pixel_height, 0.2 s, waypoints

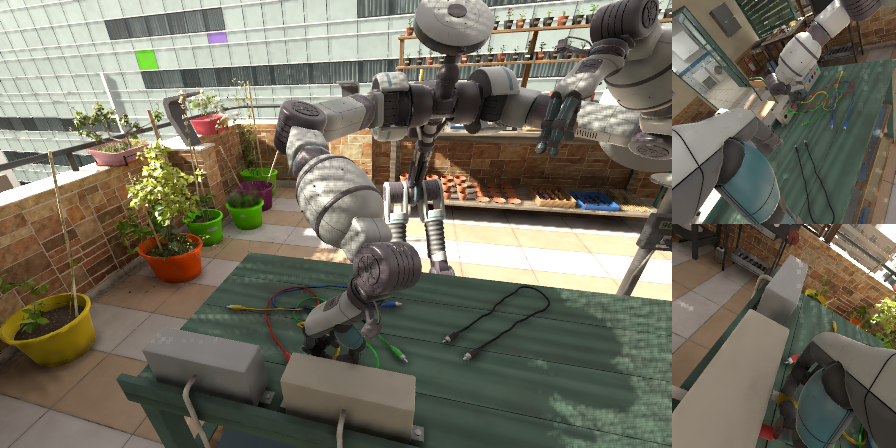R -22 526 404, 11 99 -7, -92 13 36, 0, tips 24 45 132, 27 70 135, 9 56 78. L 489 176 690, 1 100 1, 76 -1 64, 119, tips 22 14 152, 30 -130 154, 6 -130 154. Base. Camera 568, -2 47 88, 100 4 0

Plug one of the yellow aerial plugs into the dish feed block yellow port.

R335365043500499501500t505521489i505477483m500500500 L558139392 B500501500
